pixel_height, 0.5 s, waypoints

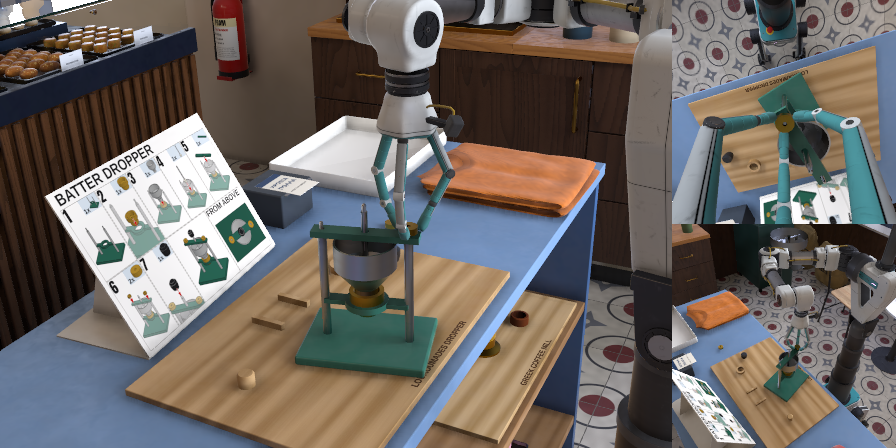R 80 539 1106, 0 100 0, -97 0 -25, 26, tips 0 -19 199, 18 11 200, -16 9 199. Base. Camera 765, -2 43 90, 100 5 0

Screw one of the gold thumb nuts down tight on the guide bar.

R408224227500521500480t500523491i468481485m530483486 B500500500
